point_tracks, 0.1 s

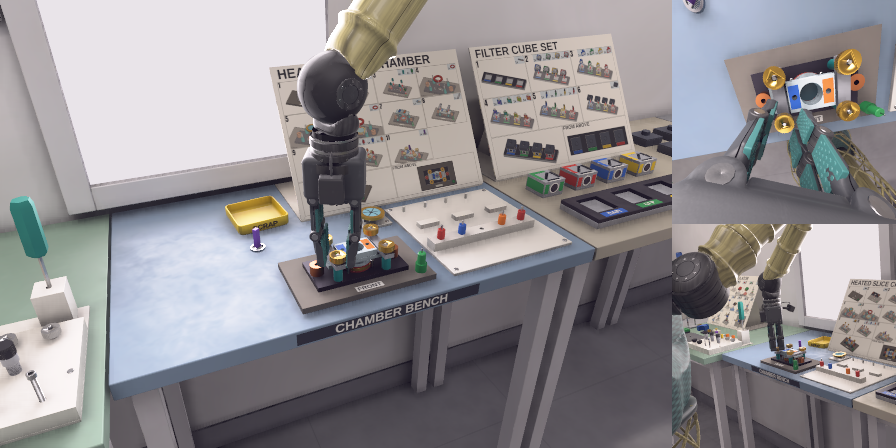R 2 34 707, 3 87 48, 99 3 -11, 29. Base. Camera 440, -2 -88 -48
0: (334.0, 170.4, 0.649)
1: (319.7, 246.0, 0.709)
2: (353.0, 247.2, 0.704)
base: (0.000, 0.000, 0.000)

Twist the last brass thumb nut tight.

0: (333.9, 170.7, 0.649)
1: (320.7, 250.5, 0.700)
2: (352.1, 243.5, 0.714)
